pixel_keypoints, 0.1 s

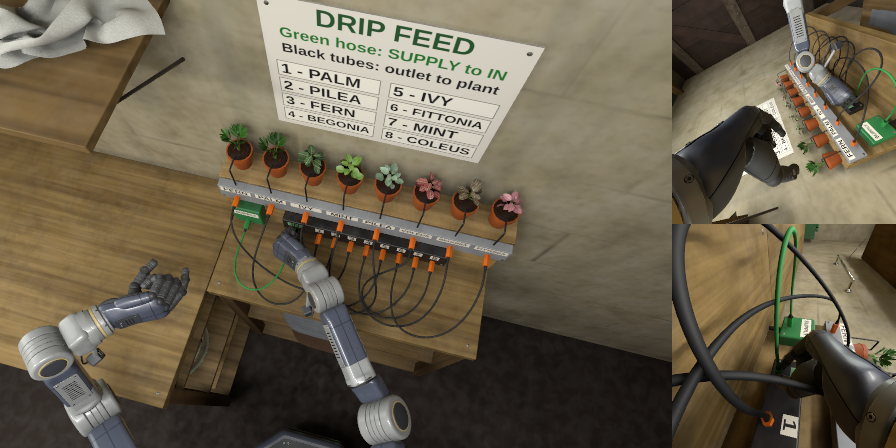R -110 29 1215, 13 -54 83, -96 -27 -2, 0, tips 16 37 124, 17 58 126, 6 45 63, -10 43 56, -22 41 51. L -324 89 894, 23 -77 59, -97 -22 9, 32, tips 15 -14 124, 15 -79 125, 6 -44 74, -10 -40 66, -22 -39 60. Base. Camera 1985, 1 -38 -93

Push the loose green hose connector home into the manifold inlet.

R450552503464513503457510503t505538479i508460476m500500500r500500500l501499501 L303649501322562500344571501t500500500i500500500m499500499r500500500l501500500 B500500500
